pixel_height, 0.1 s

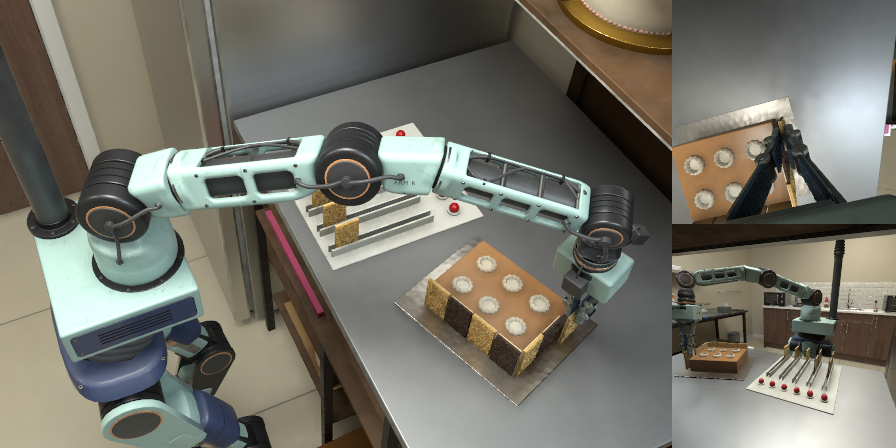R 407 1045 692, 13 98 12, 69 0 -73, 7. Base. Camera 1140, 0 77 64, 100 -1 0

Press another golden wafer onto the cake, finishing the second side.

R571306092499500501501 B500500500
